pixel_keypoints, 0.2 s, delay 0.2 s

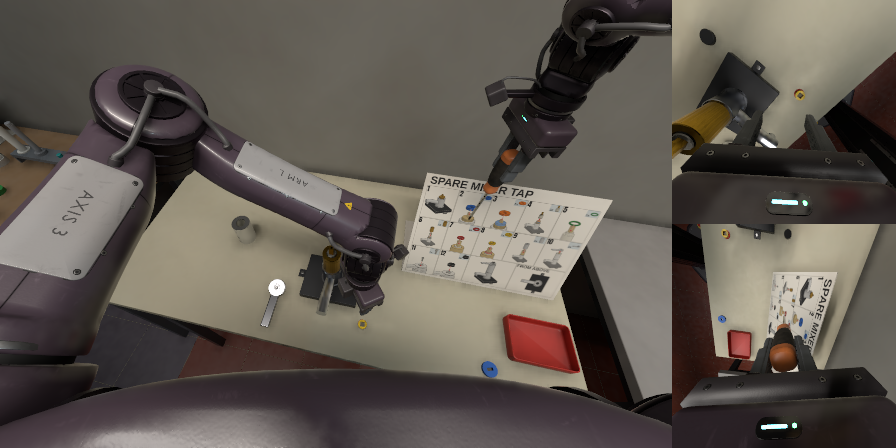R 320 -105 502, 0 57 82, -2 -82 57, 29. L 50 170 617, 0 57 82, 39 76 -52, 60. Base. Head 0 55. Camera 736, 0 -57 -82

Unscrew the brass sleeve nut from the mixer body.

R707329500668422517664411484 L511523457503588461513541466 B500500500
